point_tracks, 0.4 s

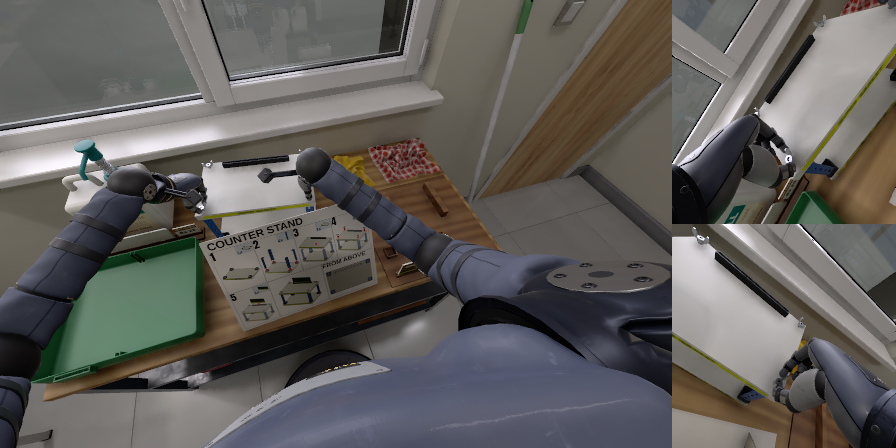R -81 -91 725, -1 55 83, -19 -82 54, 7, tips 14 31 124, 15 63 125, 6 44 74, -10 40 66, -21 39 59. L -376 -52 699, -11 53 84, -16 83 -54, 7, tips 15 -31 124, 15 -63 126, 6 -44 74, -10 -40 66, -21 -39 59. Base. Head -20 57. Camera 772, 0 -55 -84
0: (302.7, 159.4, 0.625)
1: (307.6, 194.9, 0.717)
2: (306.3, 187.8, 0.732)
3: (0.014, 0.031, 0.124)
4: (0.015, 0.063, 0.125)
5: (0.006, 0.044, 0.074)
6: (-0.010, 0.040, 0.066)
7: (-0.021, 0.039, 0.059)
10: (182.3, 174.4, 0.597)
11: (197.5, 208.1, 0.691)
12: (201.9, 200.4, 0.706)
13: (0.015, -0.031, 0.124)
14: (0.015, -0.063, 0.126)
15: (0.006, -0.044, 0.074)
16: (-0.010, -0.040, 0.066)
17: (-0.021, -0.039, 0.059)
base: (0.000, 0.000, 0.000)
head: (-0.350, 0.994)

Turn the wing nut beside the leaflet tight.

0: (302.5, 159.2, 0.624)
1: (304.4, 193.7, 0.719)
2: (309.7, 187.8, 0.731)
3: (0.017, 0.032, 0.125)
4: (0.015, 0.062, 0.125)
10: (181.1, 180.8, 0.588)
11: (194.7, 206.4, 0.693)
12: (203.7, 201.9, 0.702)
13: (0.013, -0.032, 0.124)
14: (0.015, -0.062, 0.125)
head: (-0.349, 0.994)
